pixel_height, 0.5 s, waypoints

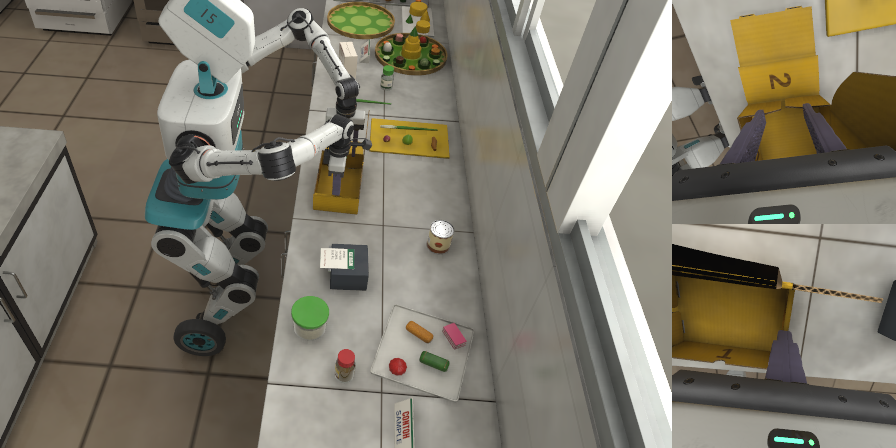R 67 1339 1406, 0 100 0, -11 0 -99, 0. L 93 1354 1623, 1 100 0, 99 -1 -10, 61. Base. Camera 1434, 4 73 68, 100 -5 0

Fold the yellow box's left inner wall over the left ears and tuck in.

R334192084500500500501 L342152071500500501501
